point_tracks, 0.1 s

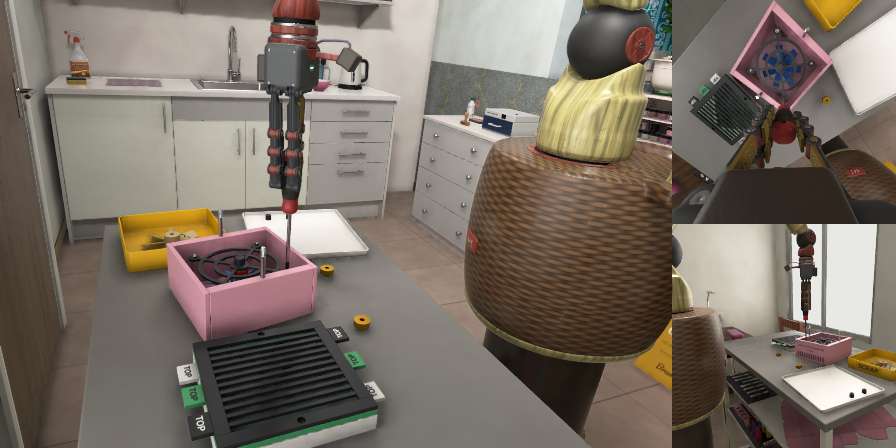R -68 -77 706, -6 93 36, 25 -34 91, 29. Camera 434, 7 -92 -37
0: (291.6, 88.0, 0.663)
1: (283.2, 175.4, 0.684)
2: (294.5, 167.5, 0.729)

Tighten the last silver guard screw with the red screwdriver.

0: (293.0, 92.4, 0.665)
1: (279.2, 177.0, 0.696)
2: (300.2, 173.0, 0.723)
